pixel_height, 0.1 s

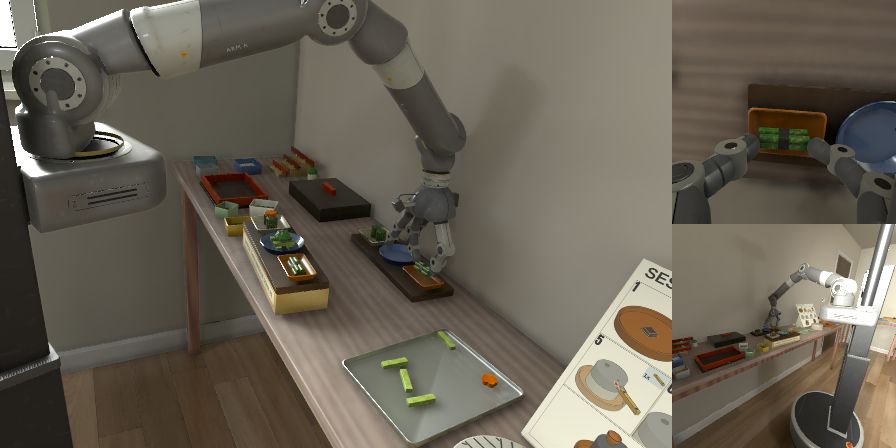R 250 508 993, 4 100 -8, -40 9 91, 49, tips 0 -37 176, 30 114 166, 0 35 178, -30 113 166. Base. Camera 580, 4 40 91, 100 -9 0

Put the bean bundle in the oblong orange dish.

R424263062500500500485t500503499i500500500m500495499r500500500 B500500500
